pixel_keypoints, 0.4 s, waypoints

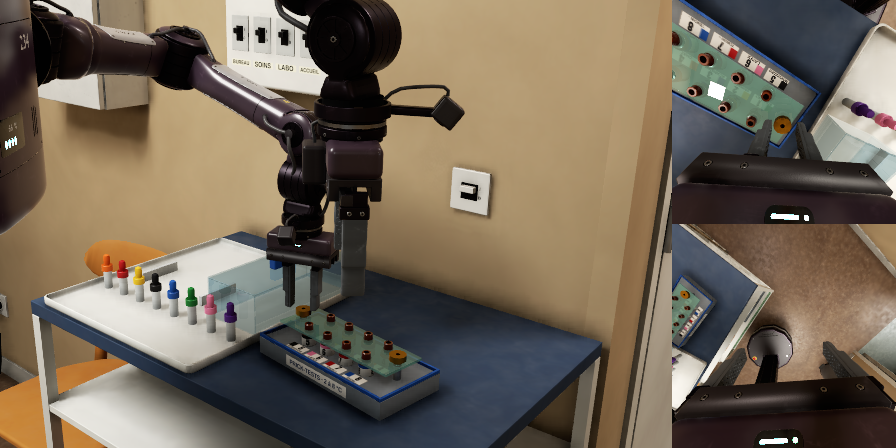R 12 33 747, -2 95 31, 5 31 -95, 110. L -57 128 1306, -2 95 32, -94 -12 31, 34. Base. Camera 620, 2 -95 -31

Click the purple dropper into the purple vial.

R514366500506516500515587501 L424482500413580501437587498 B500500500
